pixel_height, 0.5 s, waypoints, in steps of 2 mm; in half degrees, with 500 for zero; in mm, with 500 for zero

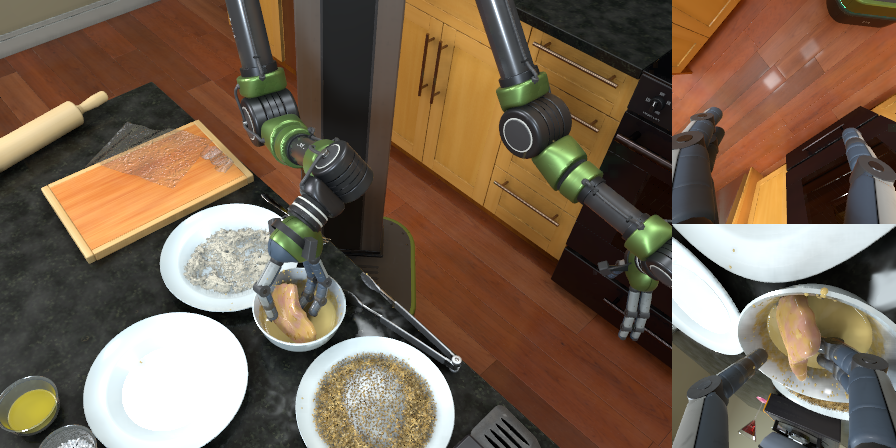R -69 824 554, -13 86 -50, 80 39 46, 48, tips 0 -27 145, 12 32 146, -12 44 147. L 590 1034 715, 0 100 0, 7 0 100, 126, tips 0 75 145, 12 -74 147, -12 -74 147. Camera 1809, 1 75 67, 100 -1 0

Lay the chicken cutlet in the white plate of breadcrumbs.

R285312489539511501499t500500499i500499500m500500500 L620301388500500500500
